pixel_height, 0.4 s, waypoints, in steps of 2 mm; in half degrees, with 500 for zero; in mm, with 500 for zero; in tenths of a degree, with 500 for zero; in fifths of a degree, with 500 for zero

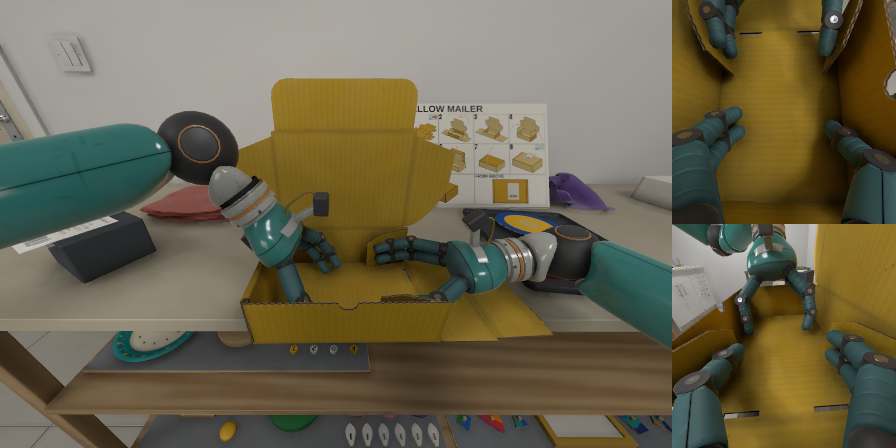R 81 222 258, -98 20 3, 3 -1 100, 91, tips 0 -53 147, 12 55 148, -12 55 148. L -14 238 249, 54 84 3, -3 6 -100, 89, tips 0 53 145, 12 -53 147, -12 -52 147. Base. Head 0 28. Camera 1060, 0 47 88, 100 0 0

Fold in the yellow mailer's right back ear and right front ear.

R415275418500500500476t500514498i500488500m500488499 L325295404502500501499t500500501i500500499m500502500 B500500500
